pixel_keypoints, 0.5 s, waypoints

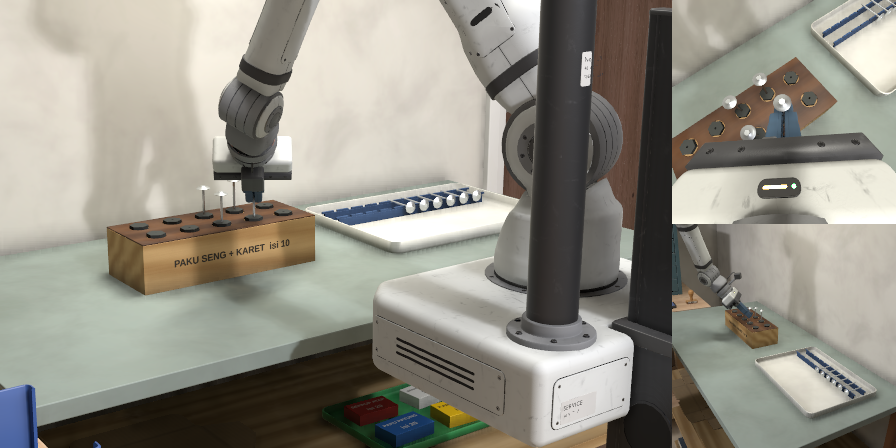R -123 -46 1678, -5 49 87, 100 -1 6, 2. Base. Camera 506, 0 -97 -26

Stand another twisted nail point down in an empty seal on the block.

R412338490408408491420407491 B500500500
